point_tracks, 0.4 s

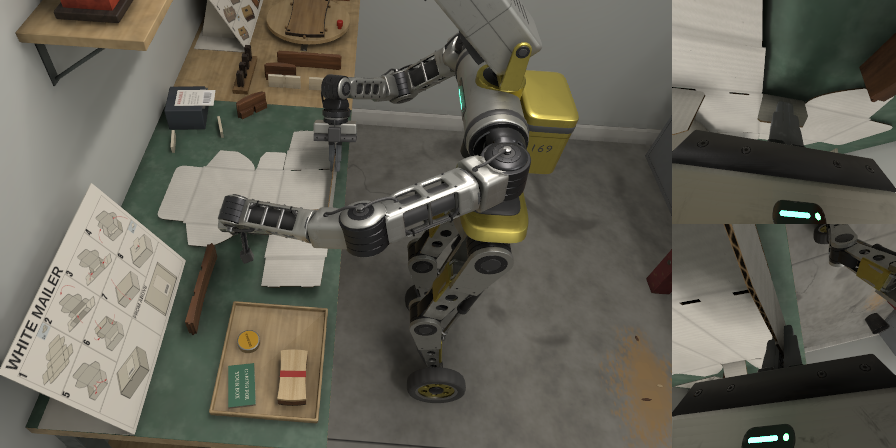R -2 -155 1428, -1 93 37, 100 4 -7, 3. L -207 13 1302, 0 18 98, -100 -7 1, 0. Base. Camera 1082, 4 -64 -77
0: (334.7, 121.1, 1.383)
1: (329.9, 165.4, 1.429)
2: (338.4, 165.7, 1.427)
10: (242.1, 219.1, 1.184)
11: (246.5, 228.1, 1.302)
12: (254.6, 228.7, 1.302)
base: (0.000, 0.000, 0.000)

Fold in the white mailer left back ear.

0: (338.0, 130.0, 1.401)
1: (331.0, 173.0, 1.448)
2: (340.0, 173.6, 1.447)
10: (248.9, 200.3, 1.234)
11: (252.0, 215.6, 1.349)
12: (259.8, 216.1, 1.349)
